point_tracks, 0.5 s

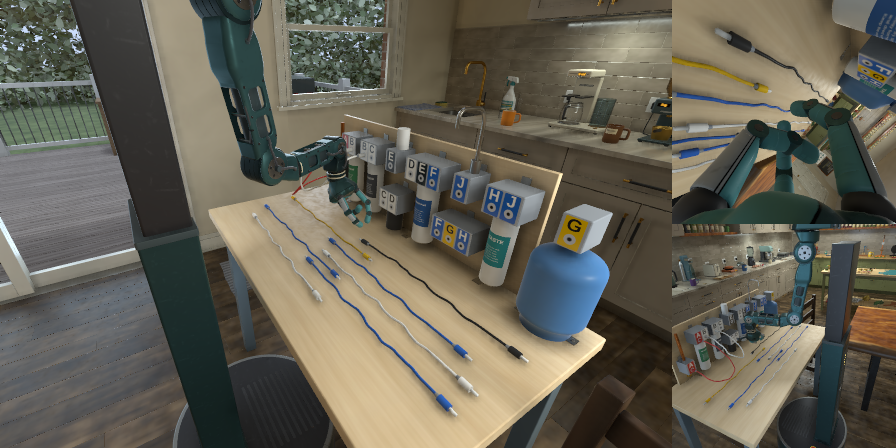R 78 -6 1026, 51 86 -9, 44 -35 -83, 27, tips 0 29 107, 15 9 153, -16 9 152. Base. Camera 579, 0 -89 -46
0: (340.3, 188.2, 1.037)
1: (356.4, 223.5, 1.045)
2: (363.9, 218.2, 1.007)
3: (0.000, 0.029, 0.107)
4: (0.015, 0.009, 0.153)
5: (-0.016, 0.009, 0.152)
base: (0.000, 0.000, 0.000)

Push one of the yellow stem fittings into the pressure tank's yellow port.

0: (347.4, 201.4, 1.050)
1: (358.2, 238.3, 1.048)
2: (364.8, 234.0, 1.008)
